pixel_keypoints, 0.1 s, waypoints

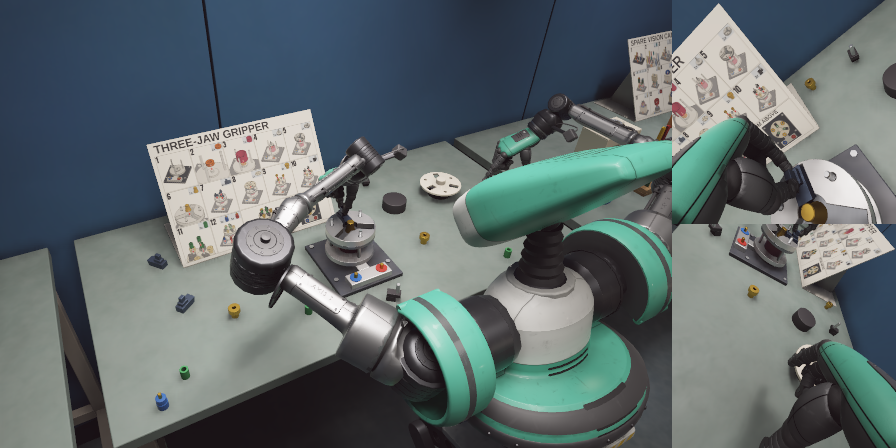R 463 -126 1350, -2 79 62, -99 5 -9, 73, tips 16 -13 123, 15 106 124, 6 44 76, -10 41 70, -22 39 63. L 16 -42 1190, -2 79 62, 49 55 -68, 1, tips 15 -35 124, 16 -58 125, 7 -45 63, -10 -42 56, -22 -42 51. Base. Camera 840, 2 -78 -62

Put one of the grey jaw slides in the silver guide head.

R679370500684428500654430501t499501500i500500500m500499499r500499496l501500497 L507408499507475502505470498t502482494i503517494m500500500r500500500l501501501 B500500500
